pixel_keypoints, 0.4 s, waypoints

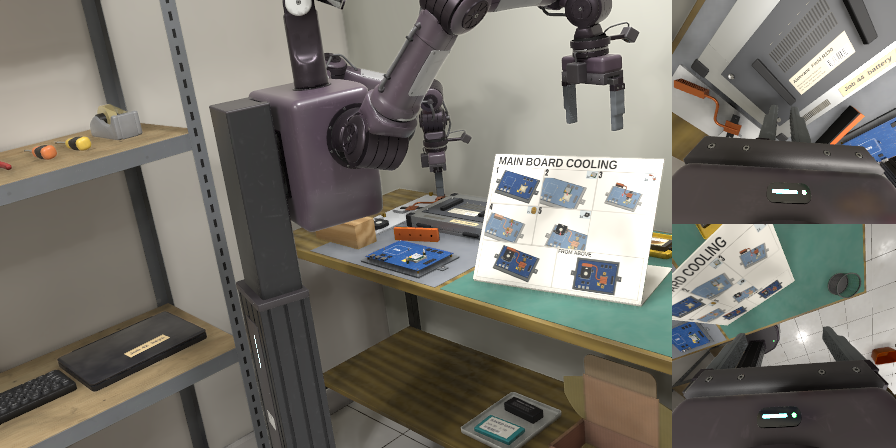R 485 -196 1407, 15 94 31, 40 23 -89, 110. L 299 -95 2146, 14 94 32, -10 33 -94, 17. Base. Camera 717, -15 -94 -31

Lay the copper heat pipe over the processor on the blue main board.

R752248500 L584389563587448564590442562 B500500500
